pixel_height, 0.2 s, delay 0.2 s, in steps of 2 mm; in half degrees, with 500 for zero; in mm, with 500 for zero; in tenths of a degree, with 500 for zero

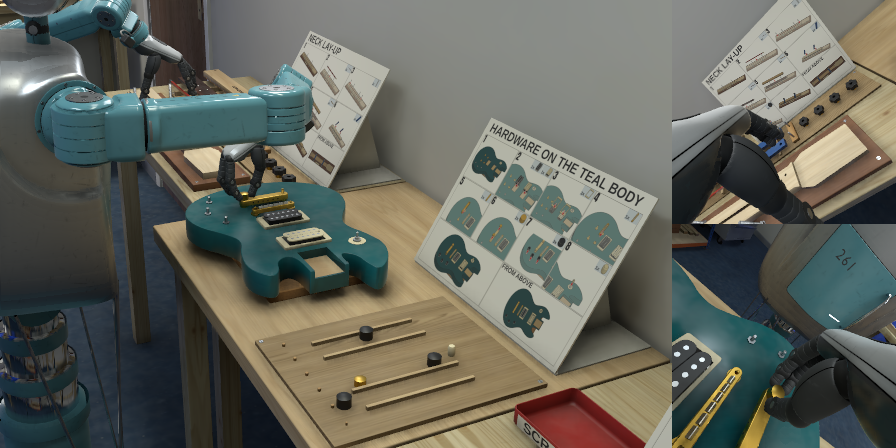R -169 668 1617, 1 100 0, -91 1 -40, 12, tips 15 33 124, 24 60 125, 6 61 125. L -365 564 1928, 0 100 0, -85 0 -53, 96, tips 15 12 123, 21 -106 124, 4 -106 125. Base. Camera 1612, 1 41 91, 100 -1 0

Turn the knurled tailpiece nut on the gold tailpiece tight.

R244191472500592499488t501514495i498492498m499492497 L167093524
